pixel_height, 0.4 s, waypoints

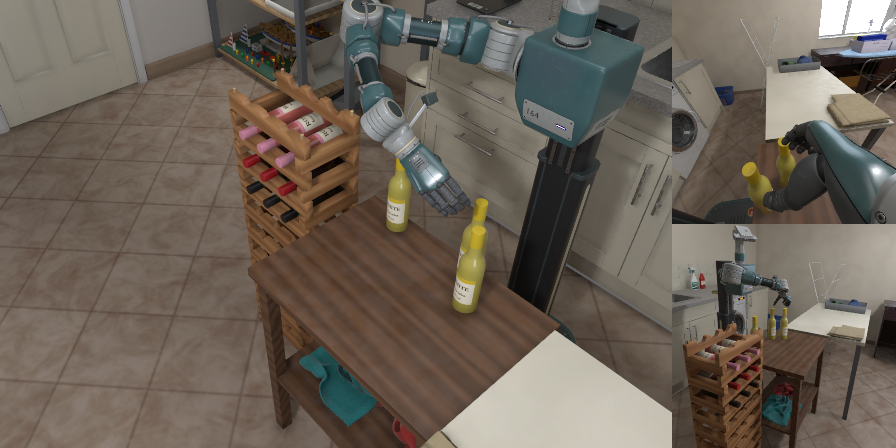R 250 848 1051, 61 77 18, 29 0 -96, 73, tips 15 2 125, 21 91 125, 4 91 125, -13 92 122, -28 93 108. Base. Camera 1146, -1 67 74, 100 1 0

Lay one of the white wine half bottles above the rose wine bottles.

R479214289504483489501t500500500i500500500m500500500r500500500l500500500 B500500500
